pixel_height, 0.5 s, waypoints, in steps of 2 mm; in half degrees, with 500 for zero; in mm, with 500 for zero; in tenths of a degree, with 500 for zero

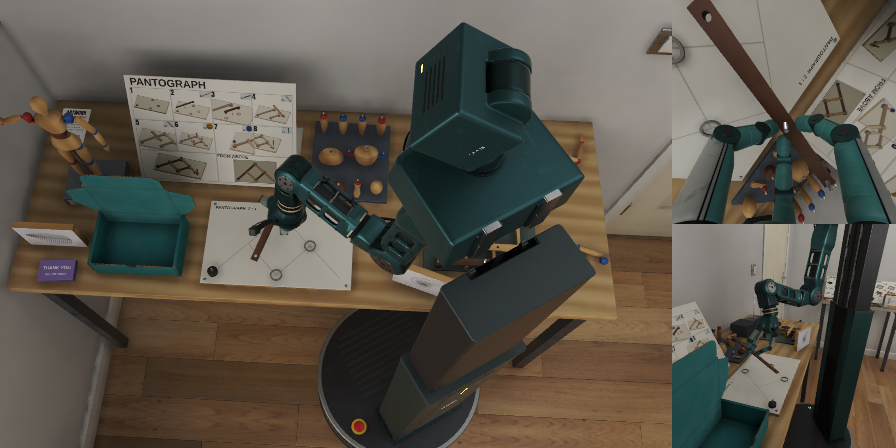R -142 1419 661, -22 90 38, -5 -40 91, 17, tips 0 -15 151, 21 12 153, -10 6 152. Base. Camera 2328, 0 92 40, 100 0 0

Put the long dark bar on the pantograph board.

R252231435455542486485t500501499i491495496m505497497 B500500500
